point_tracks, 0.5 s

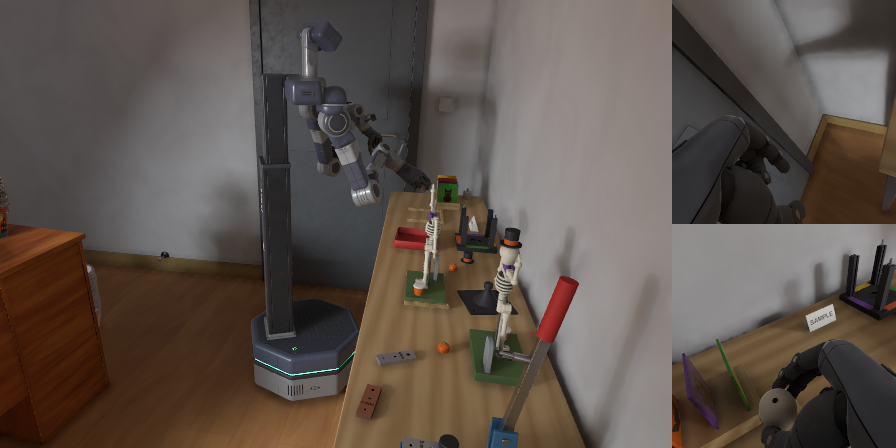R 386 -171 2016, 56 55 62, 55 30 -78, 32, tips 15 22 124, 23 70 126, 6 69 126, -9 40 60, -21 39 55. L 199 -359 2324, 4 98 17, -79 13 -60, 18, tips 14 -24 124, 15 -70 126, 6 -43 74, -10 -40 66, -21 -39 60. Base. Camera 648, 1 -94 -35
0: (410.2, 167.0, 1.942)
1: (418.8, 182.7, 2.036)
2: (427.1, 185.5, 1.996)
3: (0.015, 0.022, 0.124)
4: (0.023, 0.070, 0.126)
5: (0.006, 0.069, 0.126)
6: (-0.009, 0.040, 0.060)
7: (-0.021, 0.039, 0.055)
10: (373.8, 127.8, 2.303)
11: (371.6, 152.1, 2.313)
12: (377.1, 151.8, 2.335)
13: (0.014, -0.024, 0.124)
14: (0.015, -0.070, 0.126)
15: (0.006, -0.043, 0.074)
16: (-0.010, -0.040, 0.066)
17: (-0.021, -0.039, 0.060)
base: (0.000, 0.000, 0.000)

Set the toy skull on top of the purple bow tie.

0: (416.9, 154.6, 1.880)
1: (419.7, 170.8, 1.984)
2: (427.7, 172.1, 1.965)
3: (0.016, 0.034, 0.122)
4: (0.023, 0.063, 0.124)
5: (0.006, 0.063, 0.124)
6: (-0.010, 0.041, 0.057)
7: (-0.021, 0.040, 0.052)
10: (373.8, 127.8, 2.303)
11: (371.5, 152.1, 2.313)
12: (377.1, 151.8, 2.335)
13: (0.015, -0.024, 0.124)
14: (0.015, -0.070, 0.125)
